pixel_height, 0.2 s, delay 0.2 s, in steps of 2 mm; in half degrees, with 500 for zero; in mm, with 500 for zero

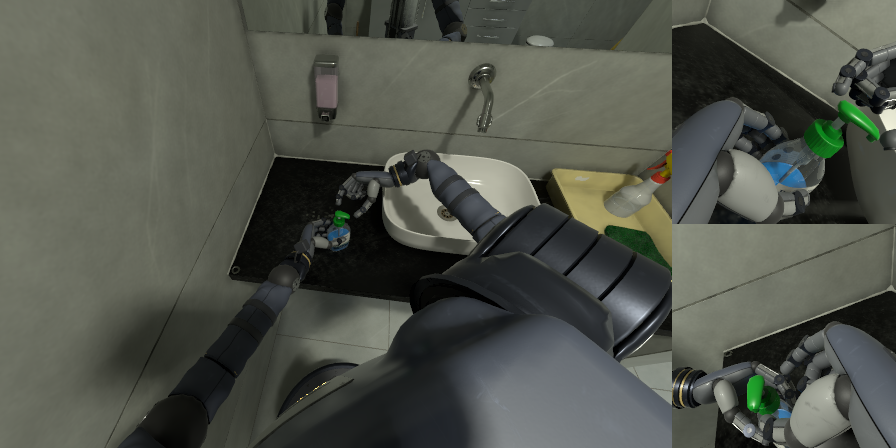R 34 547 440, -54 58 -61, -78 -7 62, 29, tips 15 16 124, 15 77 125, 6 44 74, -10 40 66, -22 39 59. L 2 633 417, 84 37 40, 43 1 -90, 38, tips 16 -18 125, 21 -71 126, 4 -72 125, -13 -72 121, -27 -71 109. Camera 1465, 0 82 57, 100 0 0

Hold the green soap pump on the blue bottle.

R340218444484512504501t500500500i500500500m500500500r499500500l500500500 L336231415499500500485t500476495i499513497m500506498r500503499l500499500
